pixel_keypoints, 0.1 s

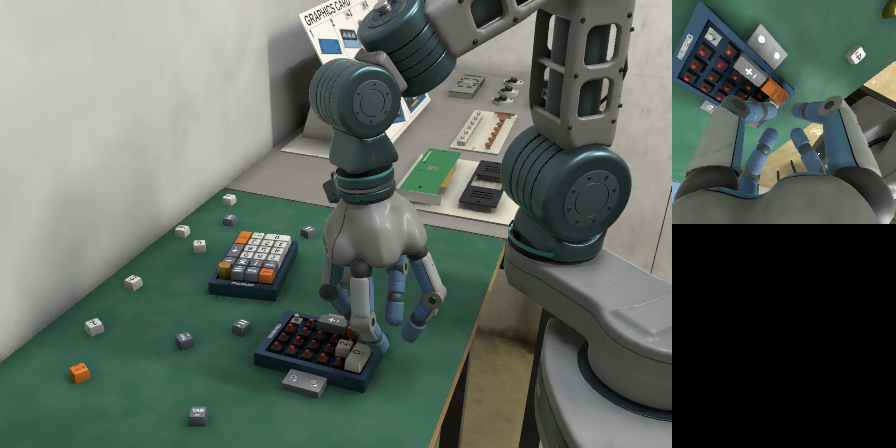R 56 113 814, 15 91 40, 92 2 -39, 33, tips 0 -26 157, 26 0 157, 0 26 157, -26 0 158. Base. Camera 530, 1 -89 -46

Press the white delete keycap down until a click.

R533513506522654506571659504t500501499i500500500m500500500r500500500 B500500500
